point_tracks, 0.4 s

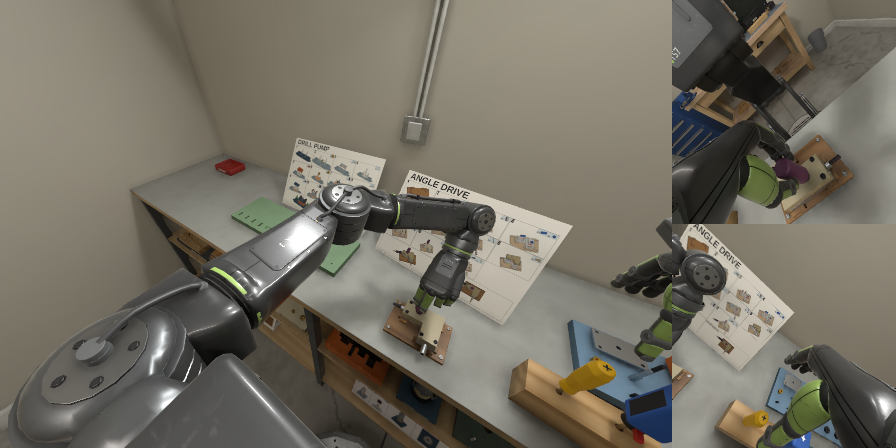R 408 122 306, 0 77 64, 58 -52 62, 96, tips 15 -12 123, 21 106 124, 4 106 125, -13 107 122, -28 104 102. L 217 185 548, 1 78 63, 63 -49 60, 20, tips 16 -28 125, 24 -62 126, 6 -62 126, -10 -42 57, -22 -41 51. Base. Head 36 40. Camera 604, 0 -77 -64
0: (734.8, 251.9, 0.229)
1: (646.3, 349.3, 0.269)
2: (624.6, 282.8, 0.342)
3: (0.015, -0.012, 0.123)
4: (0.021, 0.106, 0.124)
5: (0.004, 0.106, 0.125)
6: (-0.013, 0.107, 0.122)
7: (-0.028, 0.104, 0.102)
10: (437.4, 266.4, 0.473)
11: (426.9, 293.1, 0.560)
12: (420.5, 304.4, 0.536)
13: (0.016, -0.028, 0.125)
14: (0.024, -0.062, 0.126)
15: (0.006, -0.062, 0.126)
16: (-0.010, -0.042, 0.057)
17: (-0.022, -0.041, 0.051)
base: (0.000, 0.000, 0.000)
head: (0.620, 0.697)

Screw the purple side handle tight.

0: (733.6, 251.3, 0.229)
1: (645.5, 348.6, 0.270)
2: (623.9, 282.4, 0.342)
10: (437.7, 266.1, 0.475)
11: (427.4, 296.0, 0.555)
12: (419.7, 299.8, 0.547)
13: (0.016, -0.040, 0.121)
14: (0.023, -0.055, 0.123)
15: (0.006, -0.054, 0.123)
16: (-0.011, -0.042, 0.056)
17: (-0.022, -0.042, 0.051)
head: (0.622, 0.697)
